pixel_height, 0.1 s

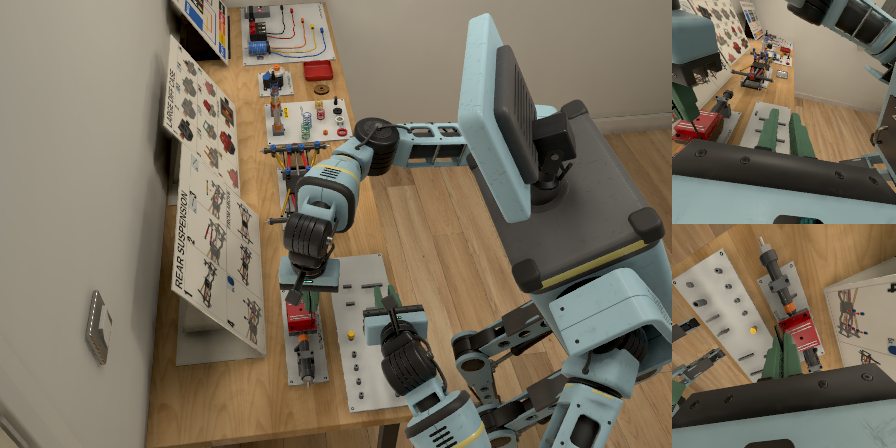R -46 999 716, 0 100 0, -100 0 6, 2. L 99 960 715, -13 28 95, 99 1 13, 16. Base. Camera 1147, 0 73 68, 100 0 0

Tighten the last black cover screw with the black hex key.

R310296170500455501498 L384292188500500500500 B500500500
